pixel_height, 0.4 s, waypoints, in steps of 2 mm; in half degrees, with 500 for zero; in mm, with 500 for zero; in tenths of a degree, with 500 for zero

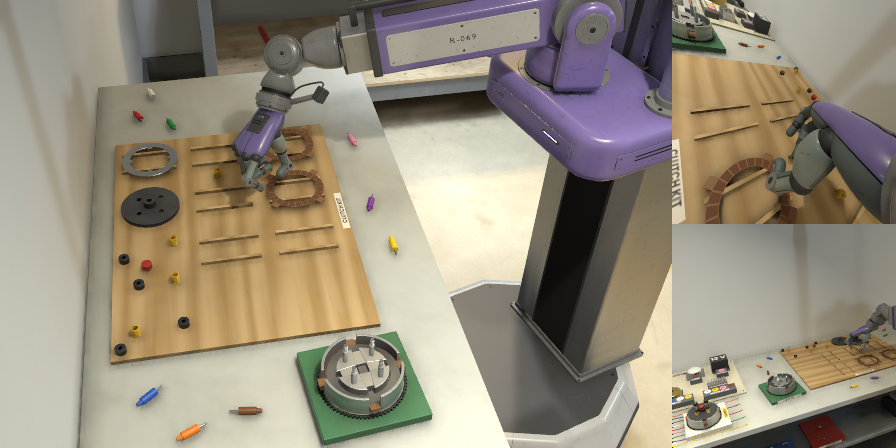R -115 927 1138, 16 98 -14, -64 -1 -77, 19, tips 17 21 105, 17 74 106, 7 37 87, -9 31 79, -18 32 70. Base. Camera 1847, 0 67 74, 100 0 0

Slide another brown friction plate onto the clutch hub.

R276193449500498499501t500500500i500500500m500500500r500500499l500500501 B500500500
